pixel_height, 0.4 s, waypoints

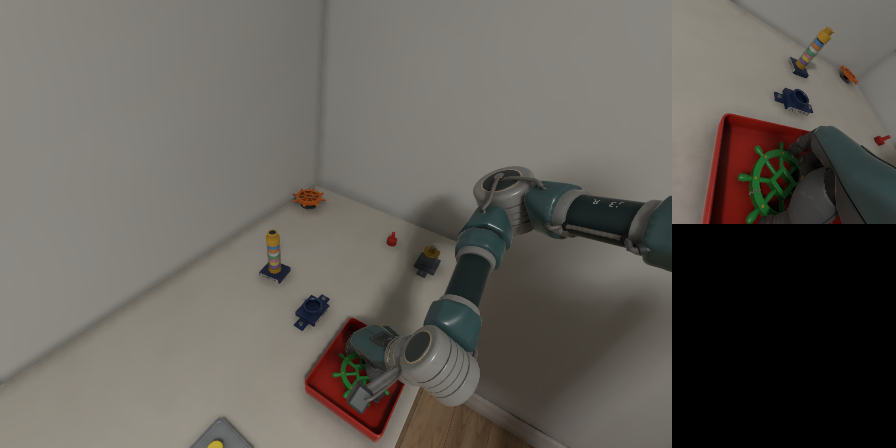R 88 549 280, -1 100 0, -47 0 88, 52, tips 15 3 125, 14 97 126, 6 45 62, -10 43 56, -22 42 51. Base. Camera 567, 4 60 80, 100 -7 0

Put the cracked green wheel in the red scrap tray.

R362372018500500500501t501499500i500501500r500500500l500500500 B500500500
